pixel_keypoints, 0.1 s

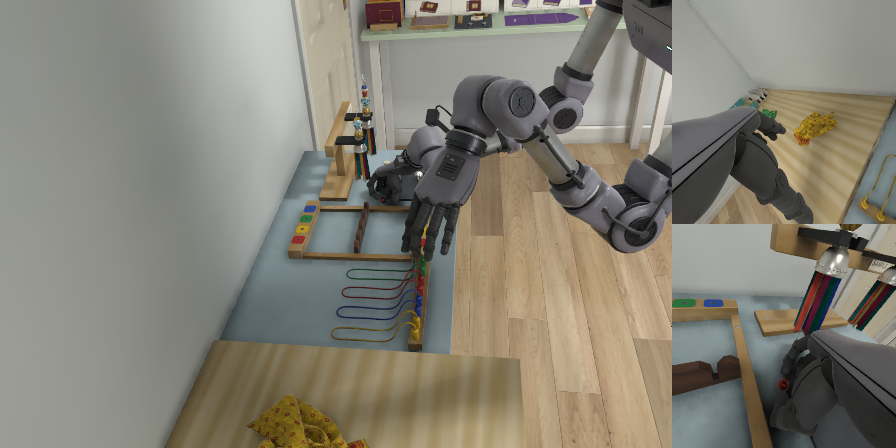R 127 -59 1677, -15 92 35, -60 -37 71, 12, tips 15 27 108, 23 66 109, 5 43 74, -11 40 66, -27 37 59. L 155 11 1002, 2 82 57, 62 -46 64, 96, tips 15 12 123, 26 -105 124, 5 -106 125, -16 -106 122, -40 -102 103. Base. Camera 934, -11 -81 -58

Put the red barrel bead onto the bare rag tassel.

R553404501548469502542465499t500500500i500500500m500500499r500500500l500501499 L598413500 B500500500
